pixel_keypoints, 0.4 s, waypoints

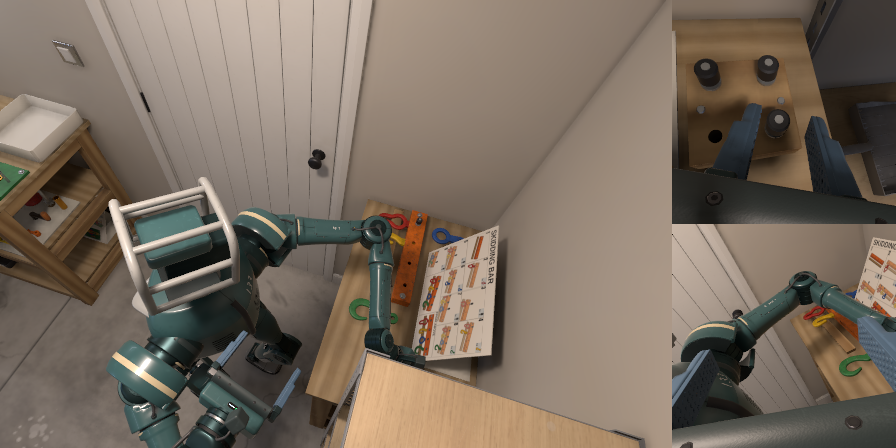R -125 245 692, 45 -58 68, 83 55 -8, 110. L 223 463 1048, 54 76 36, -59 64 -48, 36. Base. Camera 2063, 7 -56 -83

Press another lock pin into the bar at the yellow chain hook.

L559707504 B500500500
